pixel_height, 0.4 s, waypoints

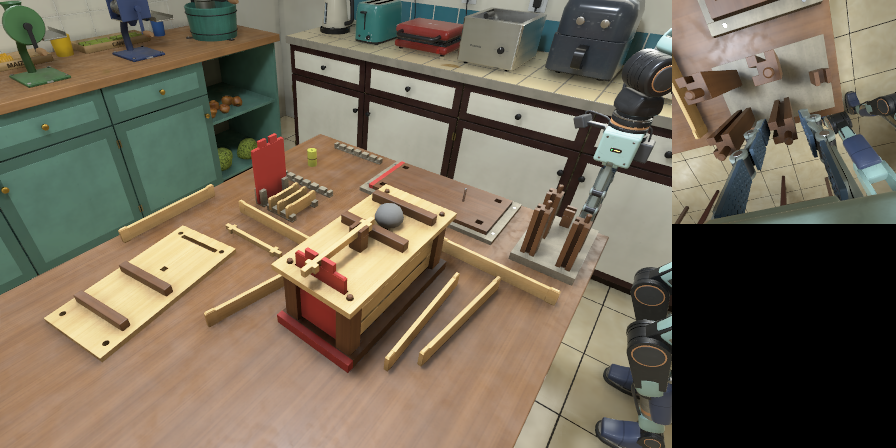R 543 499 727, 0 100 0, 63 0 78, 46. Base. Camera 625, 0 60 80, 100 0 0

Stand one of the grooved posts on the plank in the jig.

R591207126500500500458
